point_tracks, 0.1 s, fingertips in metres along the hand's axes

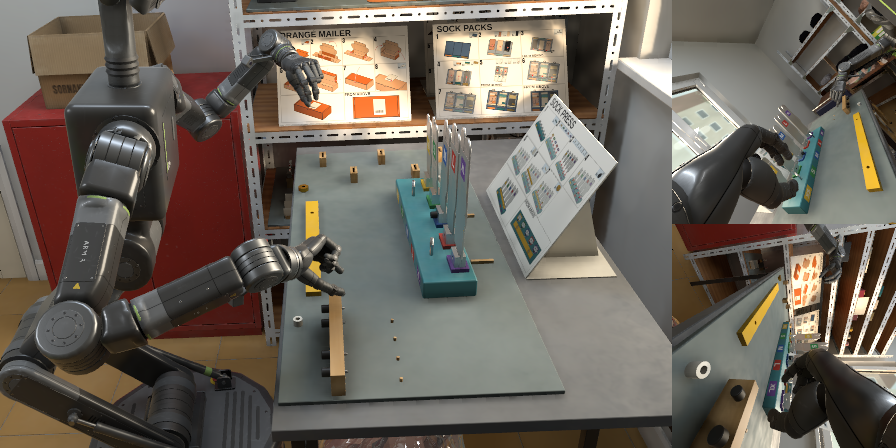R 4 105 1279, 76 49 43, -3 -64 77, 26, tips 15 18 124, 15 76 125, 7 43 74, -10 40 66, -22 39 59. L -68 -323 1737, 40 92 -4, -32 17 93, 27, tips 15 -26 125, 24 -68 125, 6 -68 126, -10 -40 66, -21 -39 60. Base. Camera 807, -4 -87 -48
0: (287.3, 248.8, 1.227)
1: (337.6, 287.1, 1.261)
2: (336.7, 270.0, 1.297)
3 thumb: (0.015, 0.018, 0.124)
4 index: (0.015, 0.076, 0.125)
5 middle: (0.007, 0.043, 0.074)
6 ring: (-0.010, 0.040, 0.066)
7 little: (-0.022, 0.039, 0.059)
10: (290.1, 55.5, 1.741)
11: (306.0, 100.9, 1.759)
12: (311.1, 94.5, 1.715)
13 thumb: (0.015, -0.026, 0.125)
14 index: (0.024, -0.068, 0.125)
15 middle: (0.006, -0.068, 0.126)
16 ring: (-0.010, -0.040, 0.066)
17 little: (-0.021, -0.039, 0.060)
base: (0.000, 0.000, 0.000)

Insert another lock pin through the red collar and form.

0: (265.8, 272.4, 1.176)
1: (318.7, 311.3, 1.212)
2: (318.5, 292.3, 1.247)
7 little: (-0.021, 0.039, 0.059)
10: (290.0, 55.4, 1.741)
11: (305.9, 100.8, 1.759)
12: (311.0, 94.4, 1.715)
13 thumb: (0.015, -0.025, 0.125)
17 little: (-0.021, -0.039, 0.059)
